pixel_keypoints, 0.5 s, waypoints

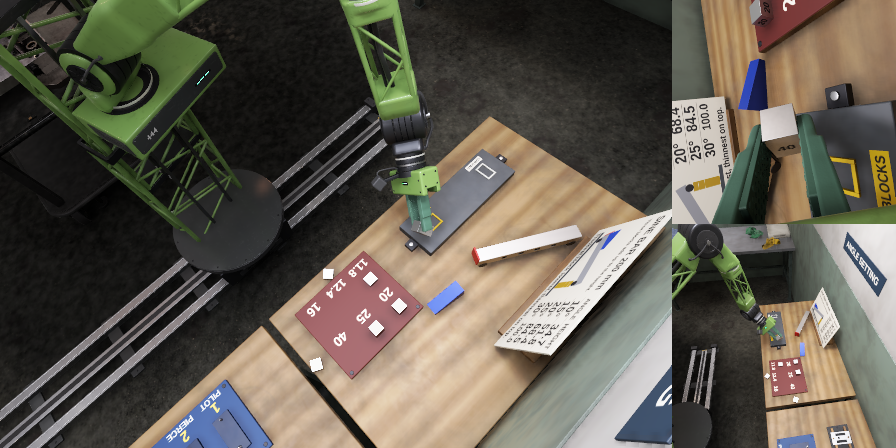R 192 15 923, 21 95 22, -45 -11 89, 23. Base. Camera 931, -14 -43 -89

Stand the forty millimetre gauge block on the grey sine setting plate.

R574425500595501508583503490 B500500500
